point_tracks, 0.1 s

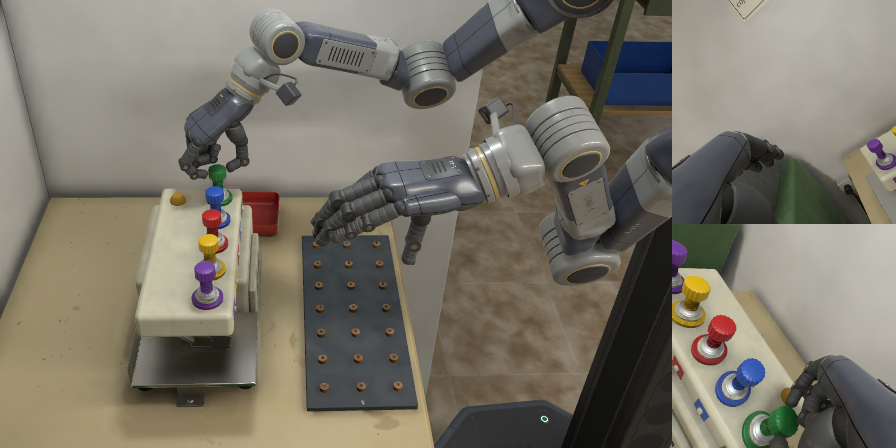R -188 -76 1177, -4 78 62, -88 27 -39, 17, tips 17 24 107, 17 69 108, 6 43 73, -10 41 64, -21 39 59. L 34 17 829, -50 72 48, 85 32 41, 96, tips 15 12 123, 21 -106 124, 4 -106 125, -13 -107 122, -28 -104 102. Base. Camera 1661, 4 -79 -62
0: (211.0, 108.0, 1.102)
1: (227.2, 171.8, 1.184)
2: (204.9, 177.6, 1.170)
3: (0.017, 0.024, 0.107)
4: (0.017, 0.069, 0.108)
5: (0.006, 0.043, 0.073)
6: (-0.010, 0.041, 0.064)
7: (-0.021, 0.039, 0.059)
10: (426.2, 155.8, 0.771)
11: (408.5, 254.1, 0.852)
12: (321.0, 221.9, 0.805)
13: (0.015, 0.012, 0.123)
14: (0.021, -0.106, 0.124)
15: (0.004, -0.106, 0.125)
16: (-0.013, -0.107, 0.122)
17: (-0.028, -0.104, 0.102)
base: (0.000, 0.000, 0.000)

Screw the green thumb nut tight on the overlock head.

0: (210.1, 107.8, 1.103)
1: (222.3, 170.7, 1.186)
2: (207.9, 179.0, 1.167)
3: (0.018, 0.028, 0.107)
4: (0.018, 0.065, 0.108)
5: (0.006, 0.043, 0.074)
6: (-0.010, 0.040, 0.066)
7: (-0.021, 0.039, 0.060)
10: (426.4, 156.0, 0.771)
11: (408.7, 254.3, 0.852)
12: (321.2, 222.1, 0.804)
